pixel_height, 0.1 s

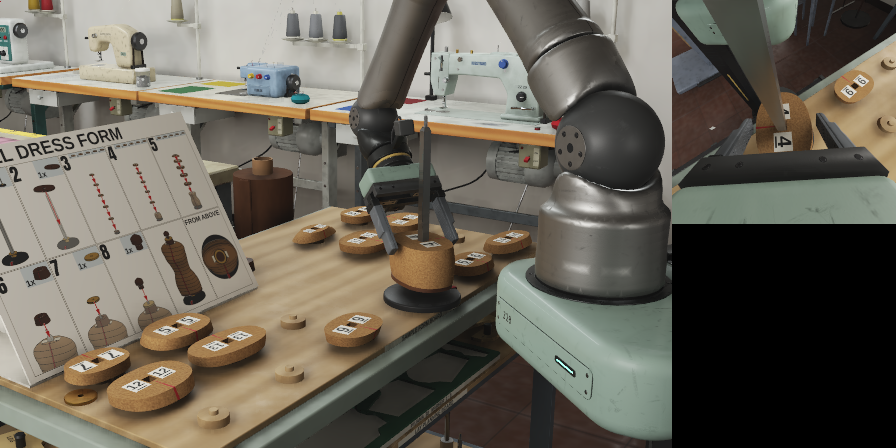R 123 388 1271, 30 71 -64, -91 1 -41, 91. Base. Camera 492, 0 27 96, 100 1 0

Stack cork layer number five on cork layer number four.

R420237106500500500500 B500500500
